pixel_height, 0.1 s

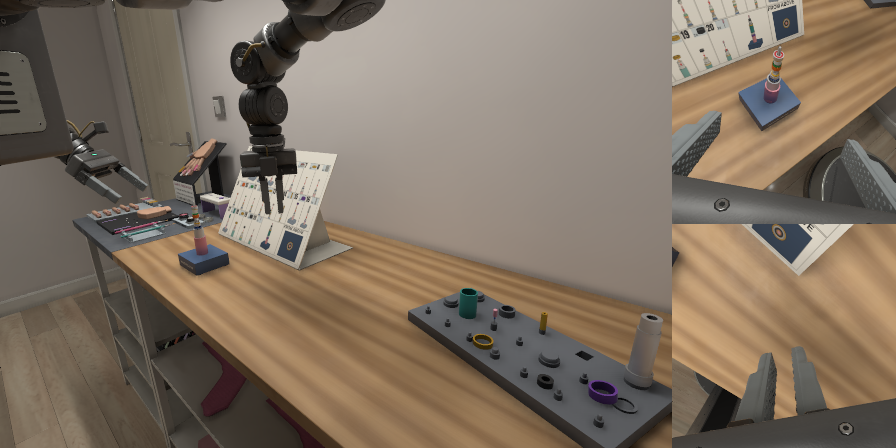R -143 210 779, 0 100 0, 99 0 11, 16. L -506 180 883, 74 68 -1, -2 0 -100, 110. Camera 390, -2 31 95, 100 5 0

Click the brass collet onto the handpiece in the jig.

R296214169500500500500 L128190210
